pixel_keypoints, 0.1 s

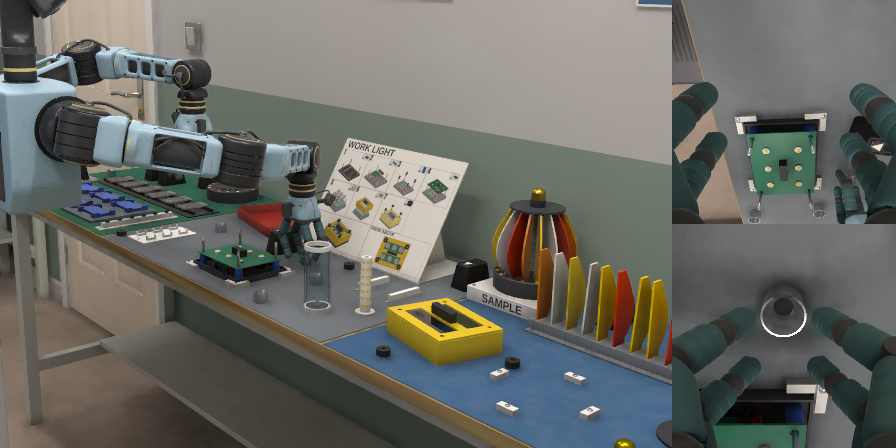R -76 66 1958, -1 97 26, 66 20 -72, 33, tips 19 -24 131, 19 25 131, -19 24 131, -19 -24 131. L -328 -124 2032, -2 97 26, 80 -14 59, 80, tips 19 48 131, 19 -48 131, -19 -48 131, -19 48 131. Base. Camera 604, 2 -97 -26

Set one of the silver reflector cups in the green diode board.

R465471502457544503474553500t500500500i500501500m500501500r500499500 L357342500378415501338422499t500500500i500500500m500500500r500500500 B500500500
